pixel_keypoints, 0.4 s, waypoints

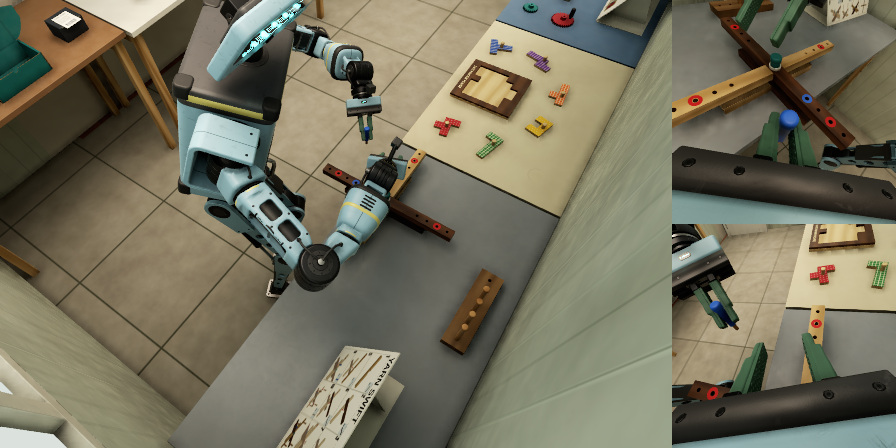R 169 -203 1337, 24 -39 89, 96 20 -17, 44. L 102 -287 1426, 12 99 6, -99 12 -3, 13. Base. Camera 1240, -4 -50 -86

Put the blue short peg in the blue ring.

R548417500544398500564403500 L505353470500410471506410469 B500500500
